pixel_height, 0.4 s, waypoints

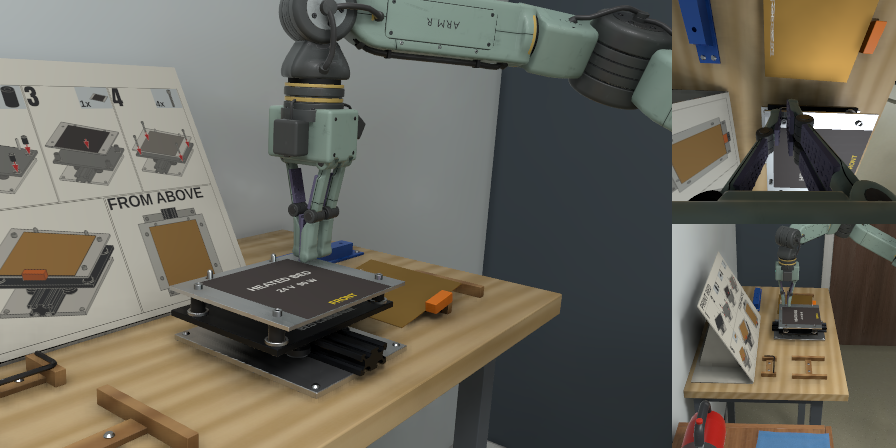R -22 177 710, 0 100 1, 81 0 -59, 6. Base. Camera 259, 1 21 98, 100 -5 0

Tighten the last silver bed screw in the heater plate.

R303242081500405500515 B500500500
